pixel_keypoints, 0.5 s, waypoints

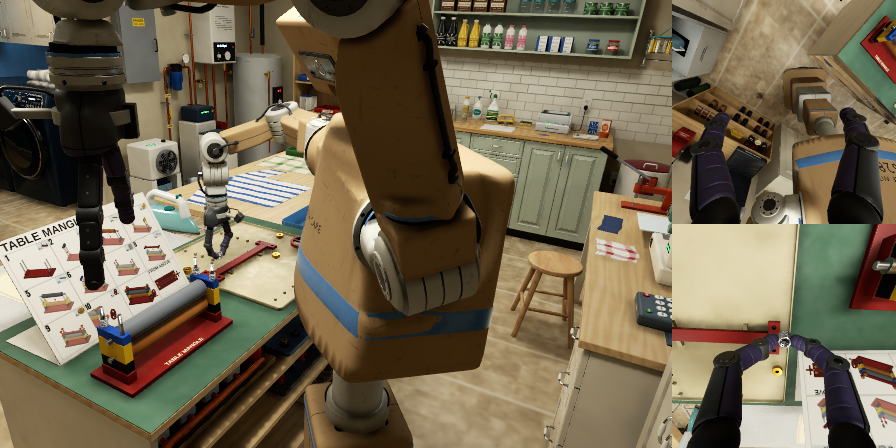R -335 82 1377, -5 93 38, -47 31 -83, 10, tips 0 -14 146, 0 13 146. L -224 15 482, -4 93 38, -20 -38 90, 126, tips 0 75 146, 0 -74 147. Base. Camera 725, 4 -93 -38

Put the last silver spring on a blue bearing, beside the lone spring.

R351485417358546417351550422t500504499i500494498 L259341499291482499260571499 B500500500
